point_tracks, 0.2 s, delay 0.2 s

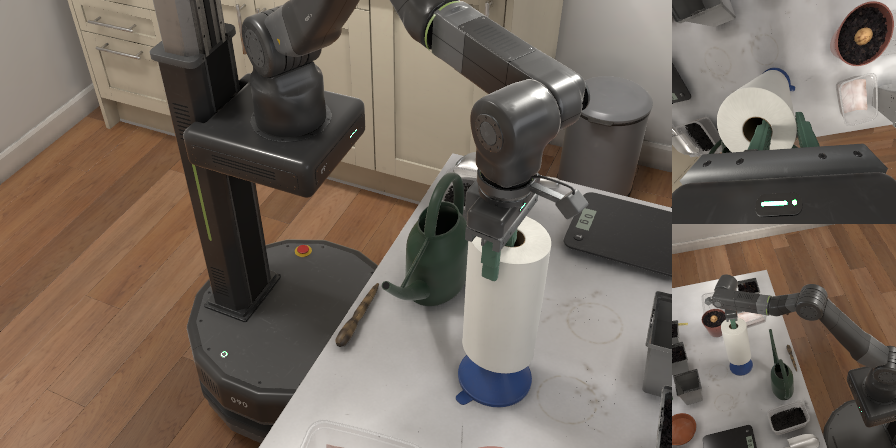R 213 49 1050, 6 73 68, -57 59 -58, 32. Camera 1040, -6 -74 -67
0: (504.0, 190.6, 0.969)
1: (505.5, 247.8, 1.065)
2: (487.7, 272.1, 1.035)

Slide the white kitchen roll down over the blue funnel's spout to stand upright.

0: (502.6, 200.7, 0.979)
1: (503.9, 257.0, 1.075)
2: (487.3, 279.9, 1.047)
